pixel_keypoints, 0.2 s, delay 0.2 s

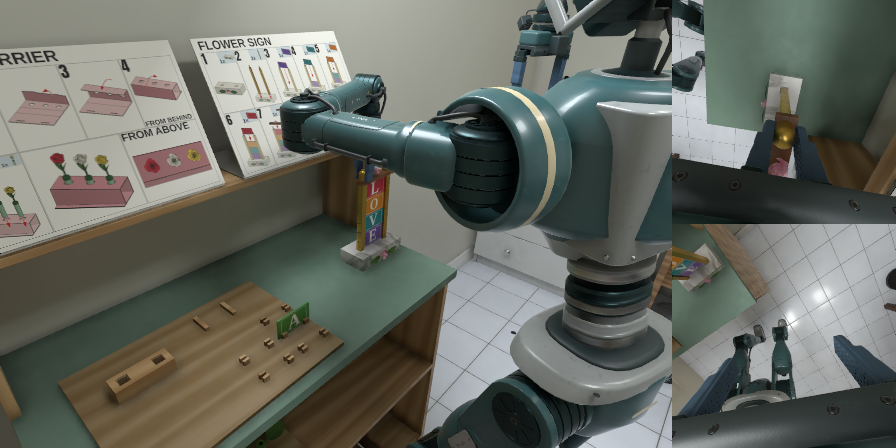R 446 -301 950, -1 88 47, 89 -20 40, 110. L 69 -122 1055, -1 88 47, -69 -35 64, 23. Base. Camera 639, 1 -88 -47

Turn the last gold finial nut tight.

R709211500 L528354499527423495526428504 B500500500
